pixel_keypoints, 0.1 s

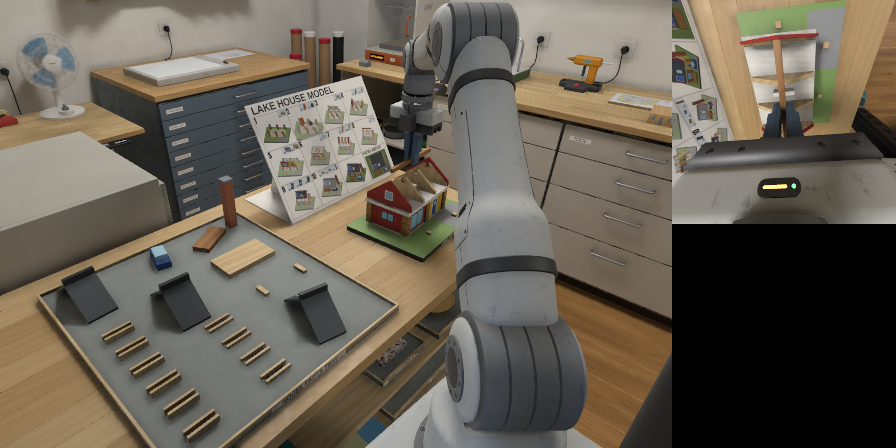R 177 -154 1061, -1 86 51, 77 34 -54, 7. Base. Camera 585, 1 -85 -52

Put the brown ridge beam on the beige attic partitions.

R579329503570402502578406505
